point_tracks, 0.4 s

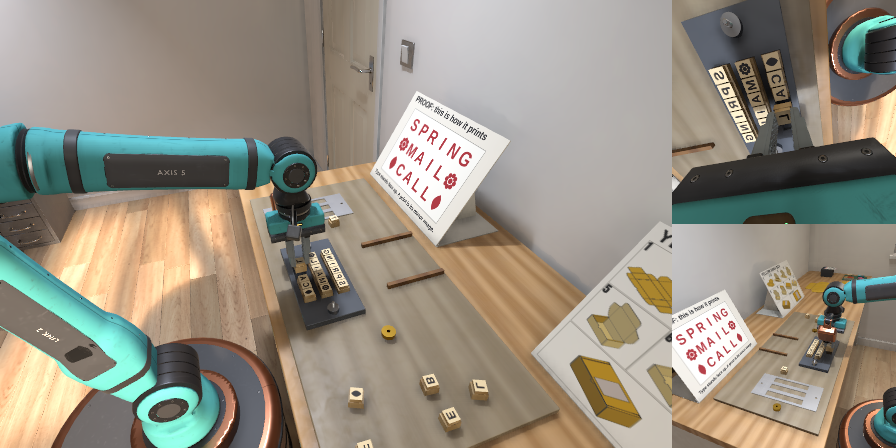R -79 75 788, 2 81 58, -95 20 -25, 19. Camera 1419, -2 -81 -58
0: (293.5, 211.6, 0.718)
1: (307.0, 255.5, 0.793)
2: (289.5, 259.6, 0.783)

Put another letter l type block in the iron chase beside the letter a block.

0: (294.4, 221.4, 0.731)
1: (306.4, 264.0, 0.805)
2: (291.8, 267.5, 0.797)
